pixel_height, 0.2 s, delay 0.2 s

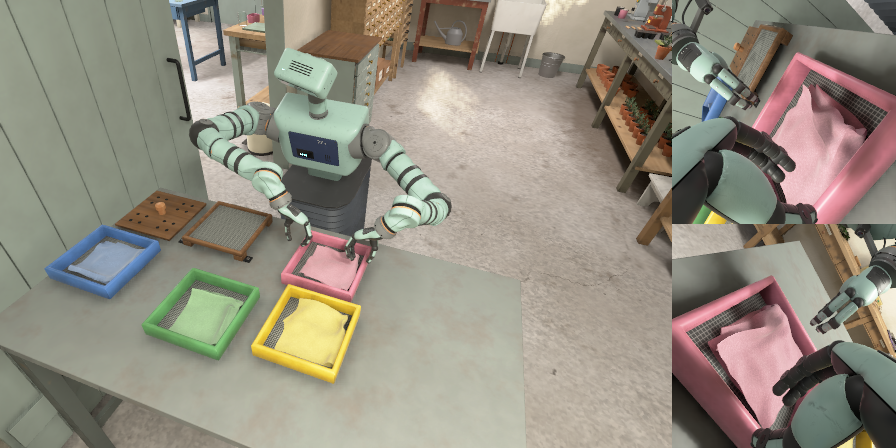R -81 769 865, -7 98 -20, 94 0 -34, 32, tips 12 17 104, 17 62 105, 3 62 105. L 105 769 797, -7 98 -20, 94 0 -34, 32, tips 13 -17 105, 18 -62 106, 3 -62 105. Base. Camera 858, 3 63 77, 100 -4 0

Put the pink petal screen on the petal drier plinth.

R297244069500500500493t501507499i500494499m500497499 L360262069501500501495t500499500i500502500m500503500
